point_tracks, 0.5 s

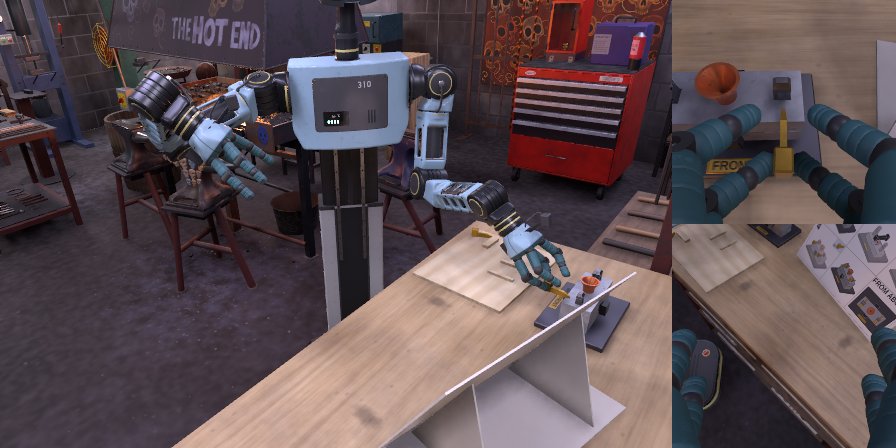R -144 -90 897, 77 59 26, 3 37 -93, 112, tips 19 -66 131, 19 66 131, -19 66 131, -19 -66 131. L 466 119 1041, 58 79 -19, -69 35 -63, 30, tips 19 23 131, 19 -23 131, -19 -13 129, -19 12 129. Base. Camera 705, -5 -89 -45
0: (202.6, 133.1, 0.866)
1: (261.0, 164.9, 0.958)
2: (252.4, 184.8, 0.836)
3: (0.019, -0.066, 0.131)
4: (0.019, 0.066, 0.131)
5: (-0.019, 0.066, 0.131)
6: (-0.019, -0.066, 0.131)
10: (515.7, 234.0, 1.064)
11: (547.2, 283.5, 1.025)
12: (556.7, 273.7, 1.057)
13: (0.019, 0.023, 0.131)
14: (0.019, -0.023, 0.131)
15: (-0.019, -0.013, 0.129)
16: (-0.019, 0.012, 0.129)
base: (0.000, 0.000, 0.000)

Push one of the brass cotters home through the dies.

0: (202.7, 133.0, 0.866)
1: (261.0, 164.9, 0.958)
2: (252.4, 184.7, 0.836)
10: (525.1, 236.9, 1.049)
11: (557.4, 287.3, 1.013)
12: (566.1, 277.1, 1.045)
14: (0.019, -0.023, 0.132)
15: (-0.019, -0.002, 0.124)
16: (-0.019, 0.001, 0.124)
